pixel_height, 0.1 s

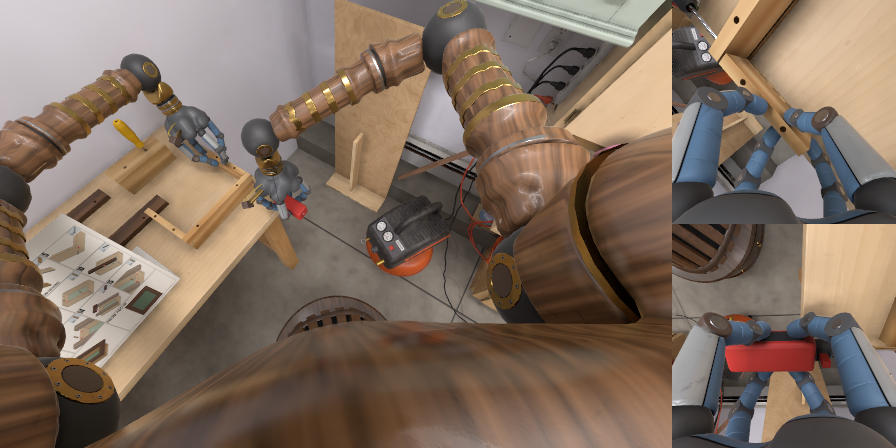R -159 706 404, 2 100 0, -16 0 99, 45, tips 0 -37 177, 29 -10 175, -11 28 173, -35 6 175. L -401 680 560, 32 93 -20, -54 0 -84, 13, tips 0 14 180, 41 -1 173, -2 -19 178, -58 0 181. Base. Camera 743, 0 91 42, 100 0 0

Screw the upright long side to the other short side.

R283200039499500502485t500532482i465510476m511467478r539494476 L219162044502501504487t500489494i491504502m500506497r516501497 B500500500
